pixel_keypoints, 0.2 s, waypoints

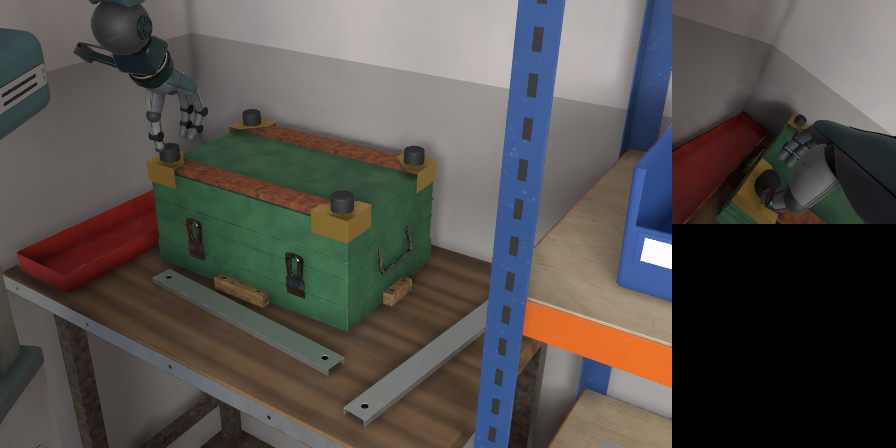R -258 -139 1182, -11 84 53, 53 -40 75, 45, tips 15 17 125, 21 77 125, 4 77 125. Base. Camera 634, -1 -89 -46

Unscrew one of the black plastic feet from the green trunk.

R345279498321387507356370504t500500500i500500500m500500500 B500500500
